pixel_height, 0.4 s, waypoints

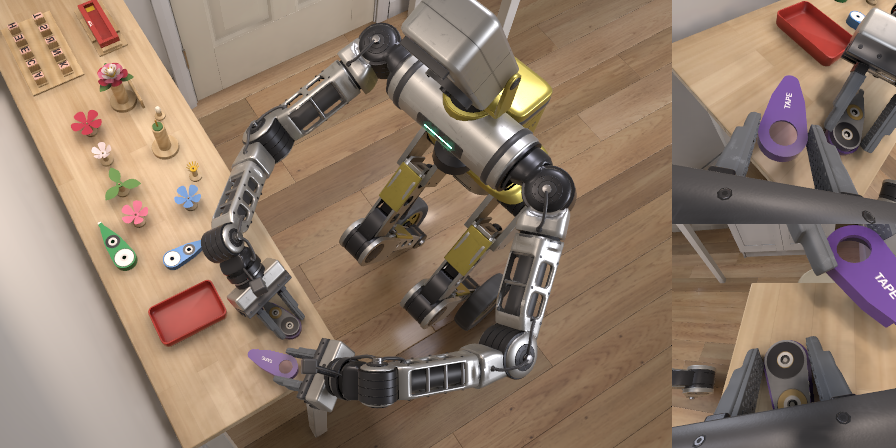R -78 1245 417, 55 67 -50, -67 0 -75, 42. L -75 1201 321, -73 62 30, 38 0 93, 44. Base. Camera 1272, 1 89 45, 100 -1 0

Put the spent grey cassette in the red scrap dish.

R288322032500500500489 L287366071500500500490 B500500500
